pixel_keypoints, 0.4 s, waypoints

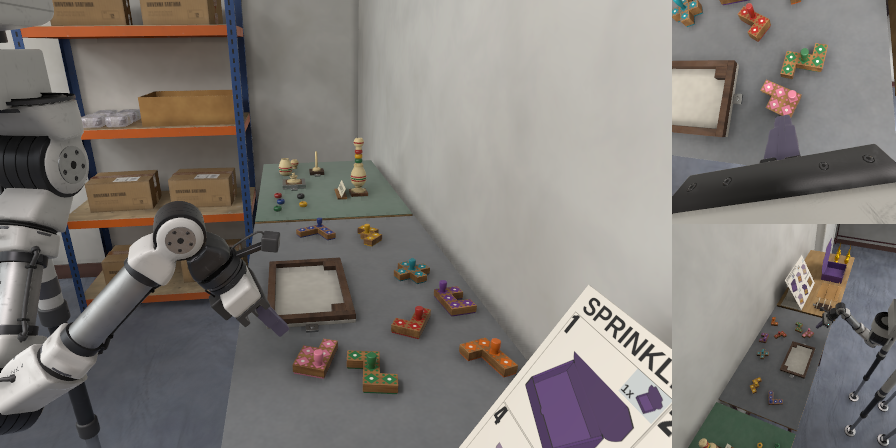R -90 161 724, 53 69 49, 37 33 -87, 0. Base. Camera 507, -1 -93 -36

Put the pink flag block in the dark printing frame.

R400582490446638513455668466 B500500500
